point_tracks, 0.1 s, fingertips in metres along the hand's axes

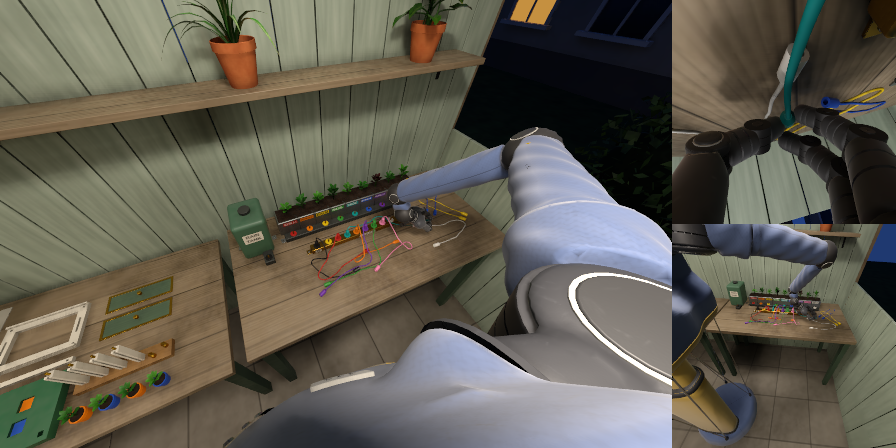R 468 -17 1145, 68 10 72, -25 -89 37, 0, tips 0 -11 175, 15 19 179, -15 4 174. Base. Camera 1736, 0 -66 -75
0: (416.8, 216.8, 1.058)
1: (427.4, 221.5, 1.141)
2: (425.8, 218.0, 1.149)
3 thumb: (0.000, -0.011, 0.175)
4 index: (0.015, 0.019, 0.179)
5 middle: (-0.015, 0.004, 0.174)
base: (0.000, 0.000, 0.000)

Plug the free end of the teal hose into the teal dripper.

0: (420.3, 213.5, 1.041)
1: (430.9, 218.5, 1.124)
2: (429.2, 215.0, 1.132)
3 thumb: (0.000, -0.001, 0.171)
4 index: (0.015, 0.005, 0.174)
